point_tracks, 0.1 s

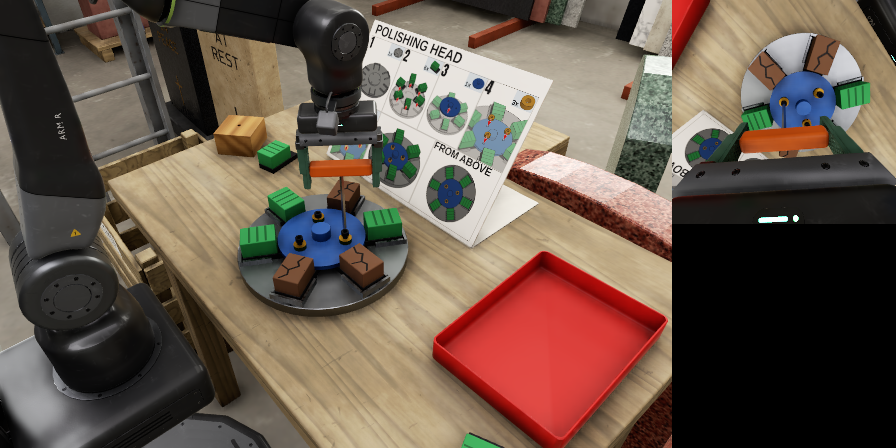R 9 -70 811, 6 77 64, -100 2 6, 95. Base. Camera 631, -6 -77 -64
0: (336.0, 107.3, 0.735)
1: (377.8, 176.6, 0.808)
2: (303.6, 178.8, 0.815)
base: (0.000, 0.000, 0.000)

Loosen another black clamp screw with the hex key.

0: (336.3, 107.6, 0.735)
1: (370.9, 186.5, 0.789)
2: (312.2, 169.7, 0.834)
